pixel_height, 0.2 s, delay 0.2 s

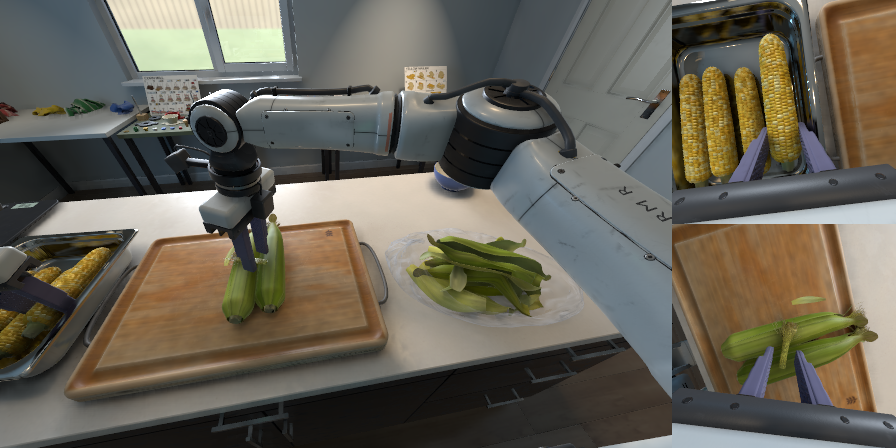R -158 351 306, -9 100 3, 27 0 96, 36. L -523 407 225, -2 99 15, 99 0 11, 46. Base. Head -12 41. Camera 453, 0 66 75, 100 0 0

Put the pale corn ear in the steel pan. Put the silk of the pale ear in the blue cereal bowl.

R256259091500500500464 L065314022500500500515 B500500500 E499500
